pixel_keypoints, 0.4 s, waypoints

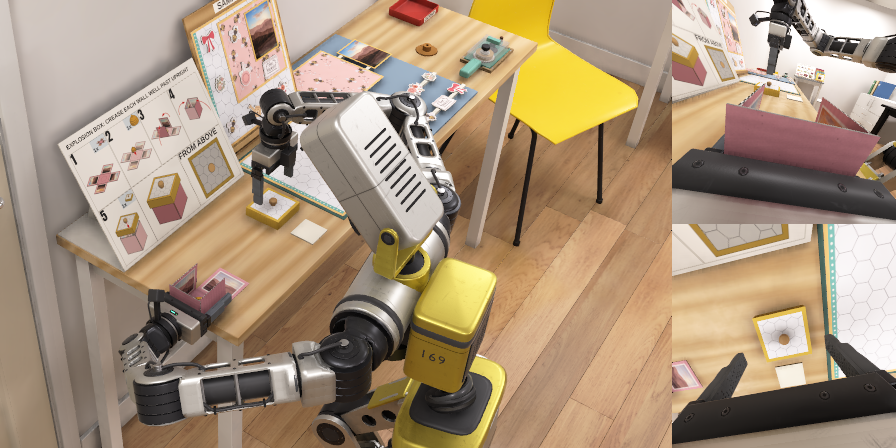R -138 -87 2184, -7 75 66, 52 -54 66, 108. L -258 134 2002, 55 -53 65, 83 41 -37, 79. Base. Camera 2270, 7 -75 -66

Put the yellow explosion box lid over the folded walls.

R439405517423489519451449515 L334649500391612501355582500 B500500500
